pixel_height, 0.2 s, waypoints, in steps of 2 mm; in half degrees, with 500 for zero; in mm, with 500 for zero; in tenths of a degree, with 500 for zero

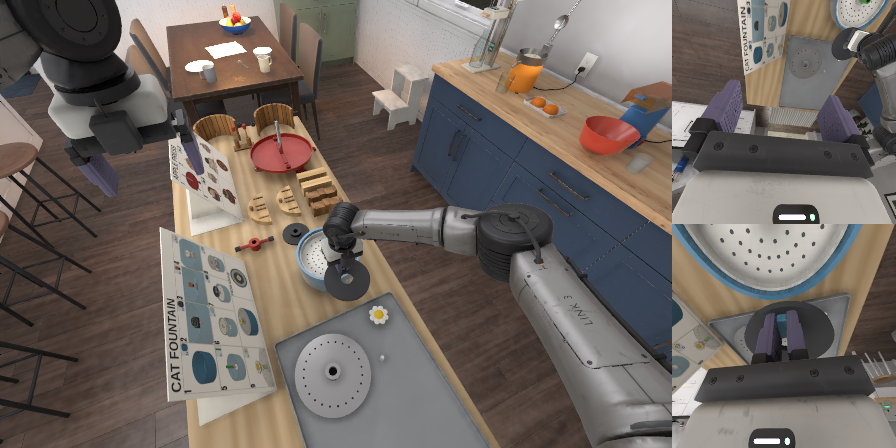R 15 667 410, 0 100 0, 92 0 38, 11. L -236 239 289, 0 100 0, 92 0 38, 94. Base. Camera 1698, 0 77 64, 100 0 0

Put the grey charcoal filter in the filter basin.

R341263515500500500489 L153168729 B512500500
